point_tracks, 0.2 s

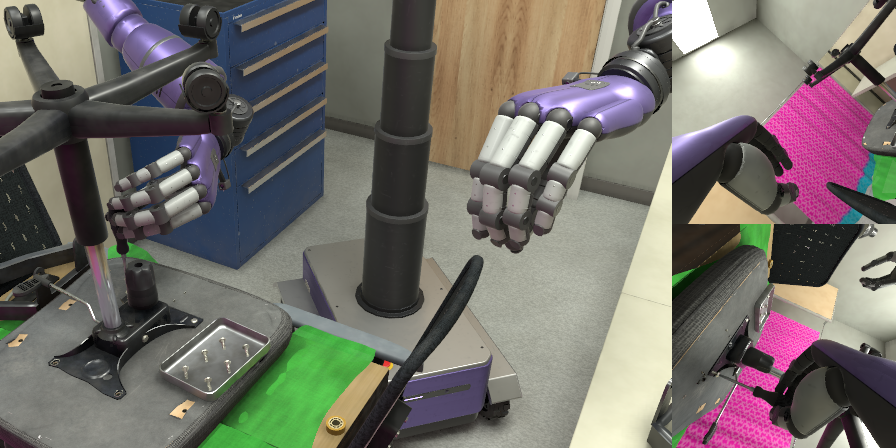R -386 -7 1343, -83 44 -34, 52 37 -77, 26, tips 26 55 217, 36 106 219, 7 109 219, -22 103 213, -48 107 191. L 214 5 934, -36 93 6, 72 24 65, 30, tips 26 -54 218, 37 -110 219, 7 -110 219, -22 -111 213, -48 -115 191. Camera 1605, 2 -86 -52
0: (182.4, 190.9, 1.385)
1: (119.4, 214.4, 1.361)
2: (126.9, 223.8, 1.326)
3: (0.026, 0.055, 0.217)
4: (0.036, 0.106, 0.219)
5: (0.007, 0.109, 0.219)
6: (-0.022, 0.103, 0.213)
7: (-0.048, 0.107, 0.191)
10: (539.6, 137.9, 0.927)
11: (514.8, 231.3, 0.950)
12: (492.1, 221.8, 0.918)
13: (0.026, -0.054, 0.218)
14: (0.037, -0.110, 0.219)
15: (0.007, -0.110, 0.219)
16: (-0.022, -0.111, 0.213)
17: (-0.048, -0.115, 0.191)

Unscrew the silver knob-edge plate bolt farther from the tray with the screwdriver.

0: (176.1, 187.9, 1.400)
1: (117.7, 217.3, 1.356)
2: (125.6, 222.9, 1.334)
3: (0.029, 0.083, 0.209)
4: (0.036, 0.086, 0.212)
5: (0.008, 0.104, 0.217)
6: (-0.021, 0.100, 0.212)
10: (540.2, 138.6, 0.927)
11: (515.3, 232.0, 0.950)
12: (492.7, 222.5, 0.917)
14: (0.036, -0.110, 0.220)
